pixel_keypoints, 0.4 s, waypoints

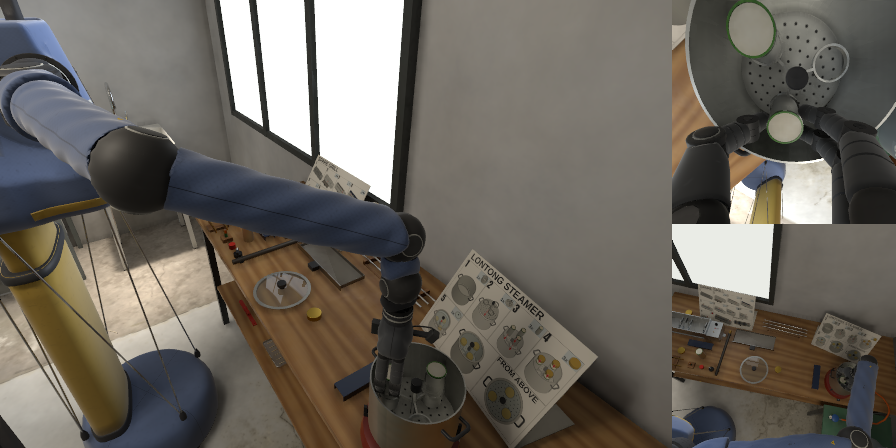R 123 336 848, 1 85 52, -30 50 -81, 36, tips 0 -31 177, 15 27 178, -15 28 178. Base. Camera 916, -1 -86 -51

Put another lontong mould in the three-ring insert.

R559664500557704503551738497t500497500i500503500m500503500 B500500500
